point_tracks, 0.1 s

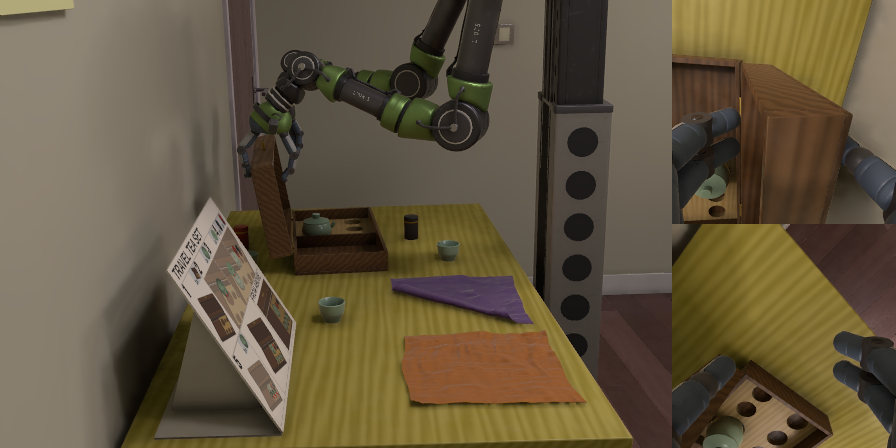R -145 -195 2293, 3 96 27, 64 -23 73, 70, tips 0 -44 146, 12 43 147, -12 43 147. L -150 -113 1824, -9 96 27, -99 -7 -8, 63, tips 0 41 146, 12 -39 147, -12 -39 146. Base. Camera 619, -3 -96 -27
0: (279.8, 107.9, 2.261)
1: (270.7, 154.5, 2.260)
2: (293.2, 148.9, 2.326)
3: (0.000, -0.044, 0.146)
4: (0.012, 0.043, 0.147)
5: (-0.012, 0.043, 0.147)
10: (269.8, 116.4, 1.792)
11: (247.0, 169.7, 1.821)
12: (285.0, 172.6, 1.827)
13: (0.000, 0.041, 0.146)
14: (0.012, -0.039, 0.147)
15: (-0.012, -0.039, 0.146)
base: (0.000, 0.000, 0.000)

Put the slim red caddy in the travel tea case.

0: (280.0, 107.7, 2.260)
1: (270.8, 154.3, 2.260)
2: (293.4, 148.8, 2.326)
10: (298.0, 114.6, 1.794)
11: (267.0, 163.4, 1.819)
12: (301.4, 172.1, 1.829)
13: (0.000, 0.035, 0.145)
14: (0.012, -0.035, 0.146)
15: (-0.012, -0.035, 0.146)
